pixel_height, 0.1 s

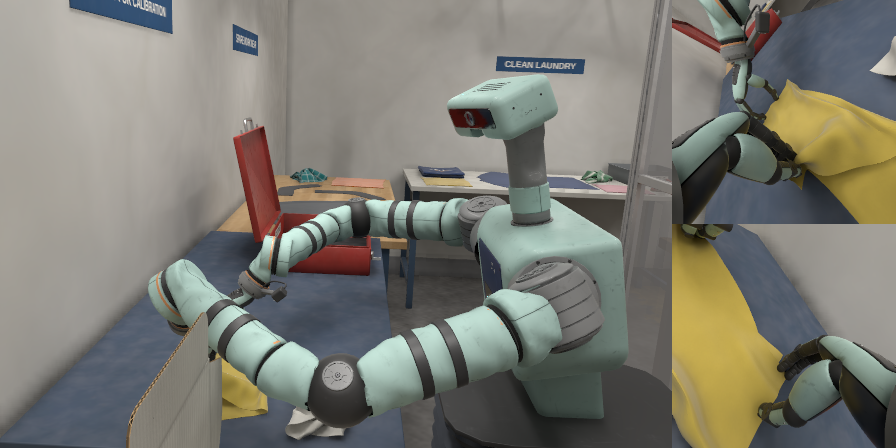R -201 515 1124, -1 100 0, -98 -1 -21, 41, tips 13 13 104, 18 66 105, 3 66 105. L -202 480 940, 0 100 1, -3 1 -100, 0, tips 13 -31 105, 17 -44 106, 4 -40 106. Base. Camera 528, 1 23 97, 100 -4 0

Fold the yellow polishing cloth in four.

R225344009500500500499t500501501i500499500m500500500 L205369047500500500500t501484494i499510496m500506497 B500500500
